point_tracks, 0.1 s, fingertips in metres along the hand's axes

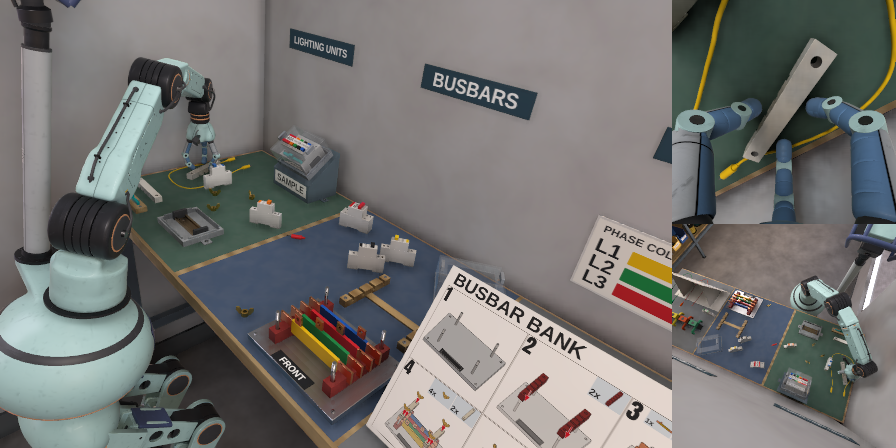R -452 -202 1531, -10 86 50, -91 -28 32, 50, tips 0 -33 147, 29 17 147, -29 17 147. Base. Camera 654, 9 -86 -50
0: (199.7, 129.0, 1.472)
1: (210.1, 165.7, 1.520)
2: (193.2, 160.7, 1.543)
3 thumb: (0.000, -0.033, 0.147)
4 index: (0.029, 0.017, 0.147)
5 middle: (-0.029, 0.017, 0.147)
base: (0.000, 0.000, 0.000)

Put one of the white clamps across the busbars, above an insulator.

0: (199.8, 130.6, 1.474)
1: (210.1, 167.2, 1.523)
2: (193.3, 162.2, 1.545)
4 index: (0.029, 0.016, 0.147)
